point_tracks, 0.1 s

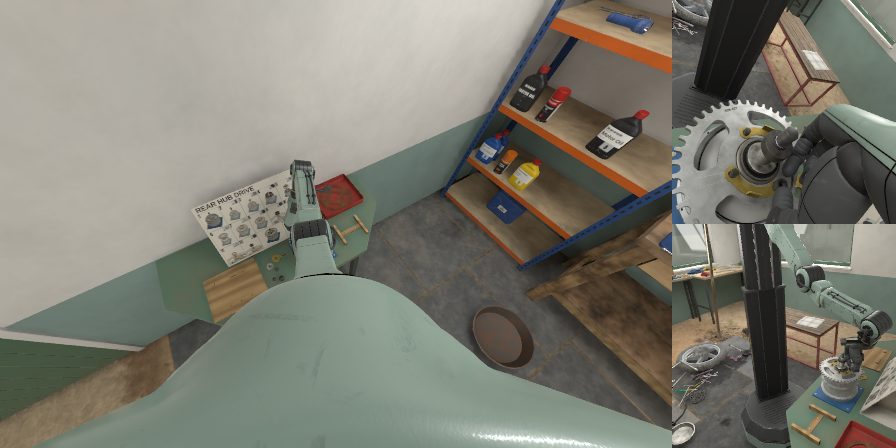R -138 23 986, 2 45 89, -33 85 -42, 5, tips 22 39 129, 24 74 131, 8 52 89, -13 48 79. Base. Head -3 58. Camera 992, 0 -53 -85
0: (297.3, 214.7, 0.879)
1: (303.3, 226.0, 0.991)
2: (301.0, 231.1, 0.981)
3: (0.022, 0.039, 0.129)
4: (0.024, 0.074, 0.131)
5: (0.008, 0.052, 0.089)
6: (-0.013, 0.048, 0.079)
base: (0.000, 0.000, 0.000)
head: (-0.055, 1.013)

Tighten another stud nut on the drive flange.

0: (297.3, 214.7, 0.879)
1: (303.2, 226.0, 0.991)
2: (300.9, 231.1, 0.980)
4: (0.023, 0.074, 0.131)
5: (0.007, 0.052, 0.089)
